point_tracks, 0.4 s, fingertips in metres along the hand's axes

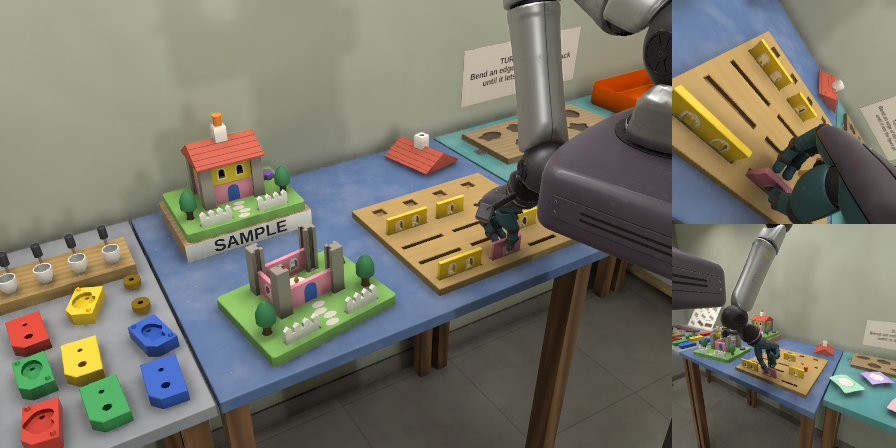R 307 27 1149, 29 74 61, -47 -44 76, 16, tips 15 31 124, 23 62 125, 6 62 125, -10 40 66, -21 39 59. Base. Camera 671, -4 -85 -52
0: (494.0, 186.9, 1.077)
1: (509.4, 242.4, 1.136)
2: (496.3, 233.5, 1.163)
3 thumb: (0.015, 0.031, 0.124)
4 index: (0.023, 0.062, 0.125)
5 middle: (0.006, 0.062, 0.125)
6 ring: (-0.010, 0.040, 0.066)
7 little: (-0.021, 0.039, 0.059)
base: (0.000, 0.000, 0.000)

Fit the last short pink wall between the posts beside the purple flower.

0: (494.0, 186.8, 1.077)
1: (507.0, 240.8, 1.140)
2: (498.6, 235.0, 1.158)
3 thumb: (0.015, 0.037, 0.124)
4 index: (0.024, 0.054, 0.126)
5 middle: (0.006, 0.054, 0.125)
